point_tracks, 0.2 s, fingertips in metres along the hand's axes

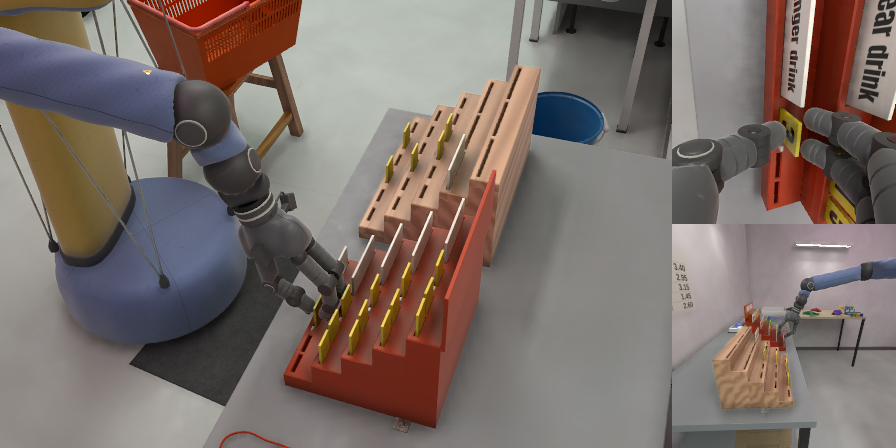R -37 120 1317, 40 75 53, 85 -9 -52, 14, tips 0 -10 176, 15 27 178, -15 27 178. Base. Camera 1054, -4 -72 -69
0: (276.6, 243.2, 1.254)
1: (301.6, 301.4, 1.326)
2: (319.9, 300.5, 1.308)
3 thumb: (0.000, -0.010, 0.176)
4 index: (0.015, 0.027, 0.178)
5 middle: (-0.015, 0.027, 0.178)
base: (0.000, 0.000, 0.000)

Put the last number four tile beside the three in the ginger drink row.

0: (275.4, 232.6, 1.240)
1: (300.5, 292.0, 1.312)
2: (319.4, 291.0, 1.294)
4 index: (0.015, 0.027, 0.179)
5 middle: (-0.015, 0.027, 0.179)
